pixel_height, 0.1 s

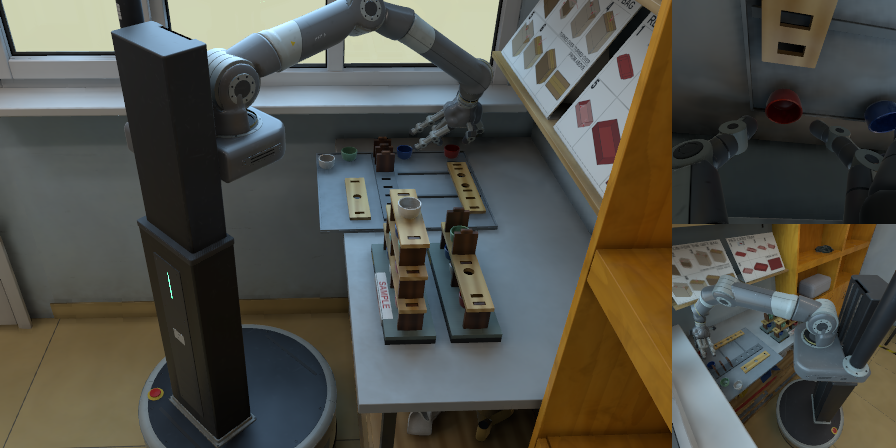R 376 940 1789, -6 91 40, -99 0 -14, 63, tips 0 -44 176, 30 125 157, 0 42 178, -30 125 157. Base. Camera 1015, 1 58 82, 100 -1 0

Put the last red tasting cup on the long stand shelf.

R452139072500500500499t500500500i500501500m500500500r500500500 B500500500
